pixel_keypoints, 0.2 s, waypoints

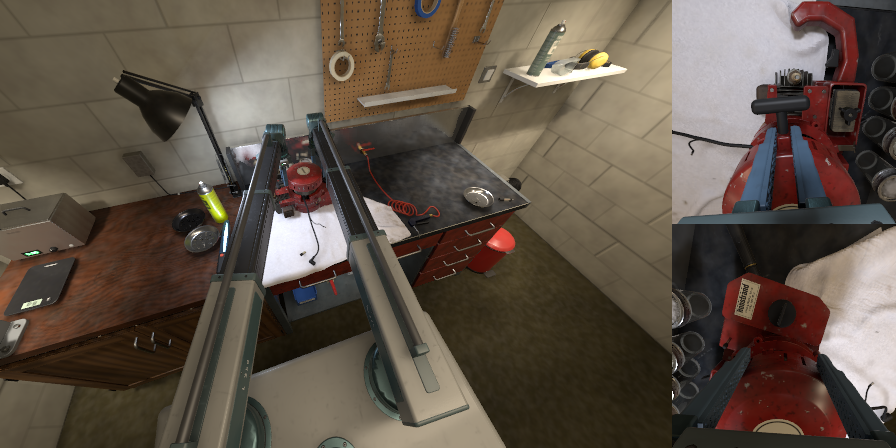R -83 -263 1116, 0 63 78, 56 64 -52, 80. L -233 -194 1058, -2 63 77, -47 -69 55, 16. Camera 893, 0 -63 -77

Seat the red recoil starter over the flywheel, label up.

R478385498475411495485425502 L445402503449432500451436508
